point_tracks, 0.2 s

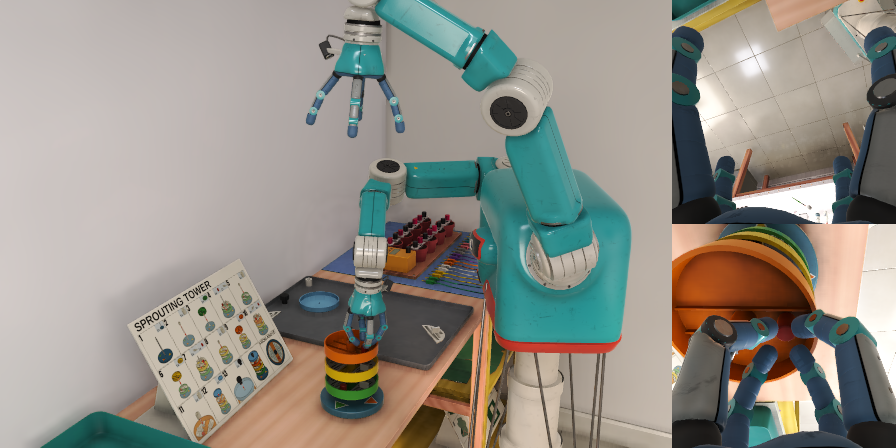R 65 262 1576, -4 94 32, 18 33 -93, 18, tips 0 -15 122, 17 0 123, 0 16 122, -16 0 123. L 32 -166 1140, -7 94 32, 8 -31 95, 126, tips 0 73 123, 73 0 123, 0 -73 123, -73 0 123. Base. Camera 916, -2 -95 -31
0: (366.8, 290.6, 1.537)
1: (361.9, 335.1, 1.594)
2: (365.4, 343.2, 1.559)
3: (0.000, -0.015, 0.122)
4: (0.017, 0.000, 0.123)
5: (0.000, 0.016, 0.122)
6: (-0.016, 0.000, 0.123)
10: (360.6, 45.9, 1.101)
11: (356.9, 113.9, 1.209)
12: (351.6, 129.7, 1.071)
13: (0.000, 0.073, 0.123)
14: (0.073, 0.000, 0.123)
15: (0.000, -0.073, 0.123)
16: (-0.073, 0.000, 0.123)
base: (0.000, 0.000, 0.000)

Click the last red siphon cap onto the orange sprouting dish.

0: (371.1, 291.7, 1.528)
1: (361.0, 332.8, 1.594)
2: (364.7, 342.9, 1.558)
3: (0.000, -0.017, 0.123)
5: (0.000, 0.017, 0.123)
6: (-0.017, 0.000, 0.123)
10: (360.8, 46.0, 1.101)
11: (357.0, 114.0, 1.208)
12: (351.8, 129.8, 1.070)
